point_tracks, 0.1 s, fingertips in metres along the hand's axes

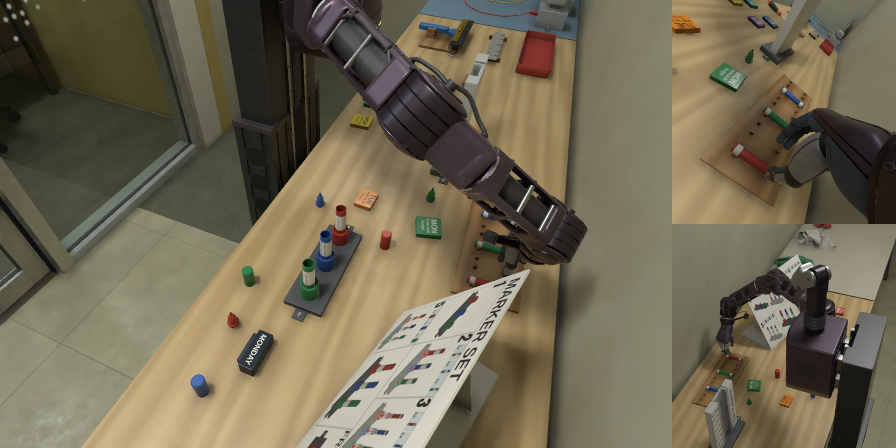R 316 80 783, -10 72 69, 37 -62 70, 32, tips 12 17 104, 20 61 105, 5 61 105, -9 34 55, -18 32 50. Base. Camera 695, 2 -69 -73
0: (531.1, 219.1, 0.701)
1: (502.5, 275.2, 0.765)
2: (504.9, 256.2, 0.801)
3 thumb: (0.012, 0.017, 0.104)
4 index: (0.020, 0.061, 0.105)
5 middle: (0.005, 0.061, 0.105)
6 ring: (-0.009, 0.034, 0.055)
7 little: (-0.018, 0.032, 0.050)
base: (0.000, 0.000, 0.000)

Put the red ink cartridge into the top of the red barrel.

0: (529.7, 221.5, 0.705)
1: (501.4, 276.6, 0.770)
2: (503.6, 258.7, 0.804)
3 thumb: (0.012, 0.020, 0.104)
4 index: (0.020, 0.059, 0.105)
5 middle: (0.005, 0.060, 0.105)
7 little: (-0.018, 0.033, 0.050)
